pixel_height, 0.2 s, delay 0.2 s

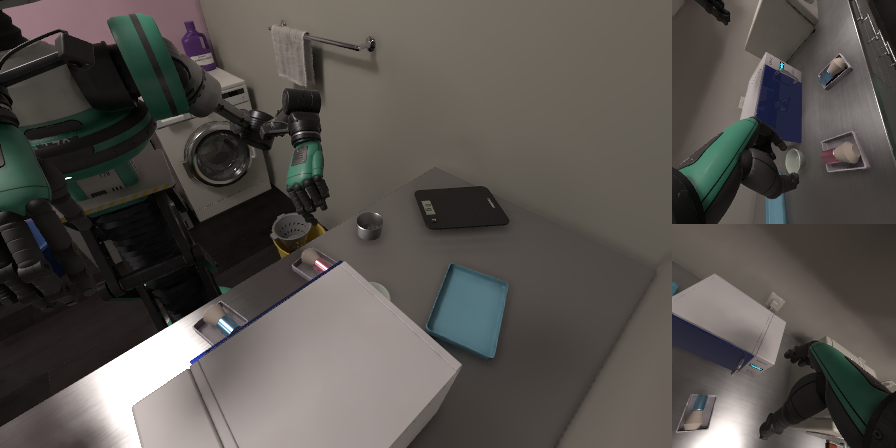R -297 231 224, -1 100 0, 52 0 -85, 96, tips 15 -12 123, 21 106 124, 4 106 125, -13 107 122, -28 104 102. L -60 400 473, 35 92 -19, 31 8 95, 23, tips 15 -20 125, 15 -73 125, 6 -43 74, -10 -40 66, -22 -39 60. Camera 568, -4 68 73, 100 6 0

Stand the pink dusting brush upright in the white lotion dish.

R079250337 L314239095498529485499t500500500i500500500m500500501r500500500l501500500
